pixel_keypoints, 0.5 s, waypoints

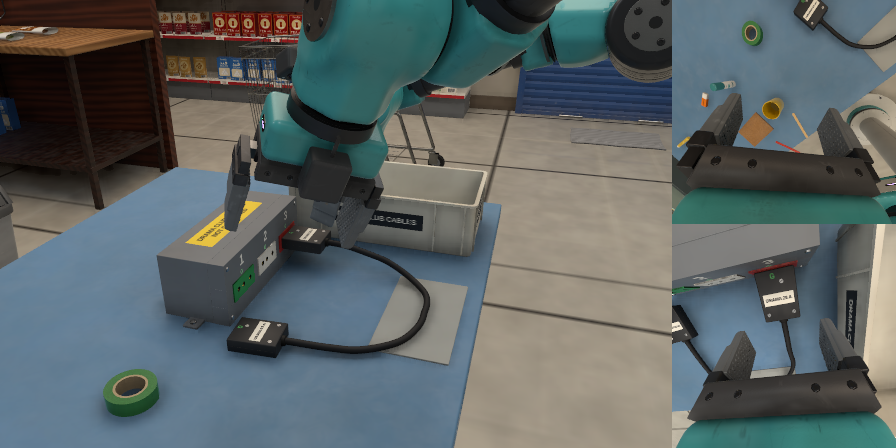R -5 -32 931, -28 82 50, 33 -41 85, 80. L -38 -7 504, -33 73 61, 94 15 32, 94. Camera 486, -1 -90 -43

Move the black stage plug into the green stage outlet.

R498435541471545543490509534
